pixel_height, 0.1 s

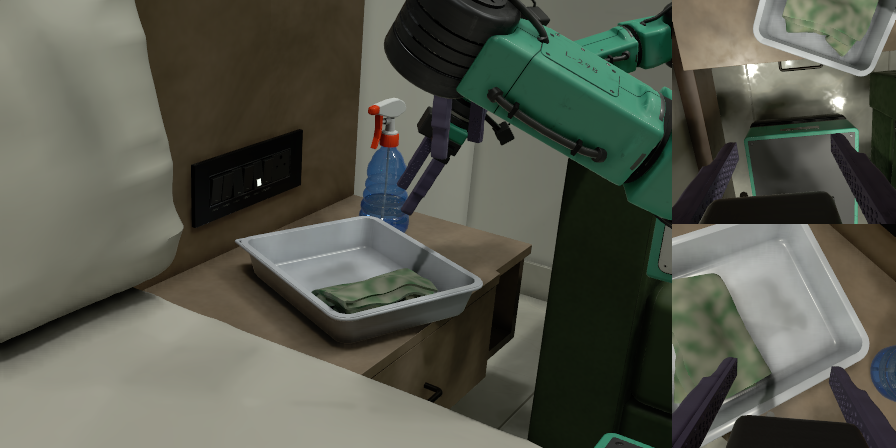R 132 479 1348, -43 90 8, -1 -10 100, 80. L 160 309 1068, 0 100 0, 57 0 82, 80. Camera 624, 2 37 93, 100 -5 0

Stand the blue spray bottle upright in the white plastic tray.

R412177155501515509500 L457139315500500500500
